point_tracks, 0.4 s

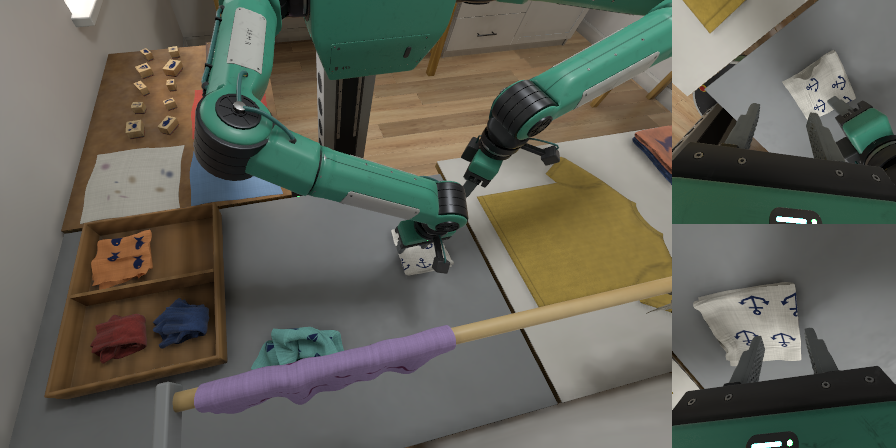R 182 52 750, -6 40 91, -97 19 -15, 49. L 288 -83 693, -9 49 86, -52 72 -46, 57. Base. Camera 719, 3 -52 -85
0: (427.8, 225.1, 0.640)
1: (424.4, 242.1, 0.755)
2: (397.5, 247.7, 0.745)
10: (493.7, 147.2, 0.589)
11: (459.4, 197.2, 0.675)
12: (470.8, 174.2, 0.711)
base: (0.000, 0.000, 0.000)

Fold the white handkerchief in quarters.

0: (423.2, 220.6, 0.649)
1: (421.8, 240.8, 0.760)
2: (396.1, 246.3, 0.751)
10: (520.8, 142.7, 0.562)
11: (477.9, 193.3, 0.647)
12: (480.0, 169.3, 0.682)
